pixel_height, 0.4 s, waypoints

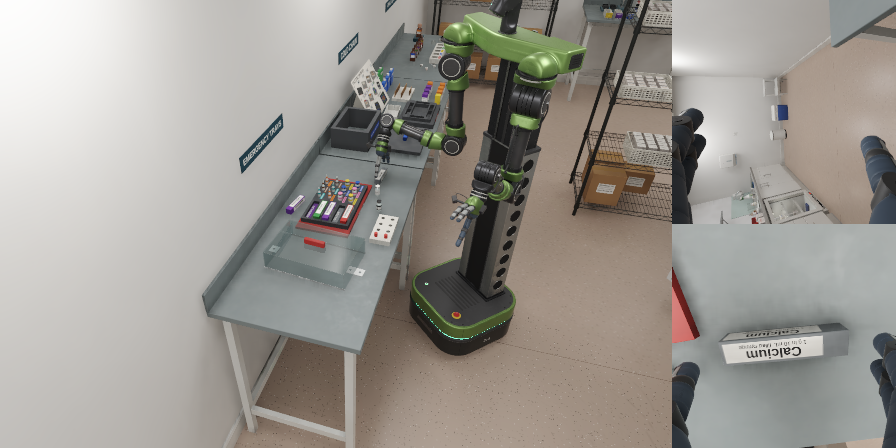R 208 1302 2161, 0 100 0, 39 0 92, 126, tips 0 -80 142, 12 79 144, -12 80 143. L 398 1046 1315, -58 33 -74, 22 94 24, 126, tips 0 75 145, 12 -74 147, -12 -74 147. Base. Camera 1364, -1 61 79, 100 2 0

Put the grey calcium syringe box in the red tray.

R380172032500500500500t500500500i500500500m500500500 L457229318 B500500500
